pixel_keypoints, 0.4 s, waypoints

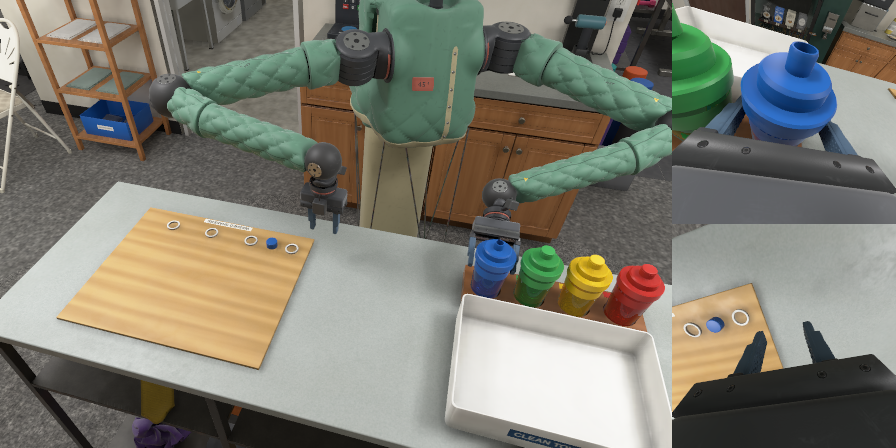R -31 6 1263, -1 74 67, 96 19 -21, 52. L 387 102 1184, -24 86 -44, -97 -18 18, 92. Base. Camera 987, 1 -74 -67

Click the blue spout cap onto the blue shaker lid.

R452452532442499530466507530 L658497500631553500677566500 B500500500
